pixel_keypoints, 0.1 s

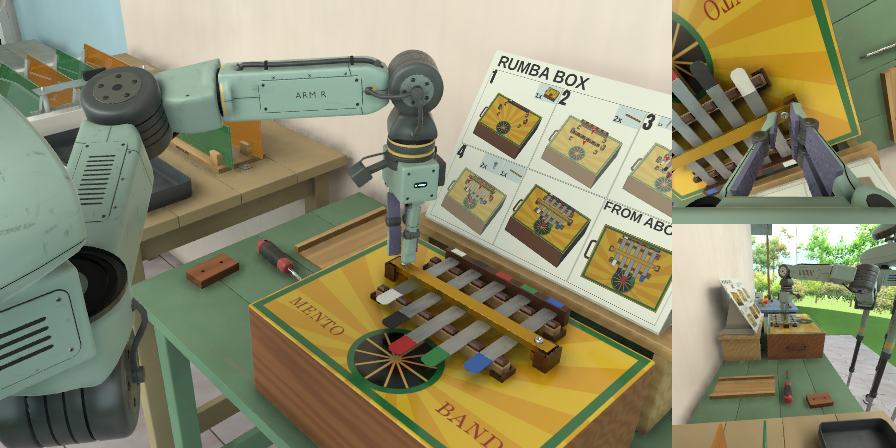R 101 33 981, 1 87 50, -25 -48 84, 15. Base. Camera 737, 0 -87 -50

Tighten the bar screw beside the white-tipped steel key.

R571431505571551504564533504 B500500500
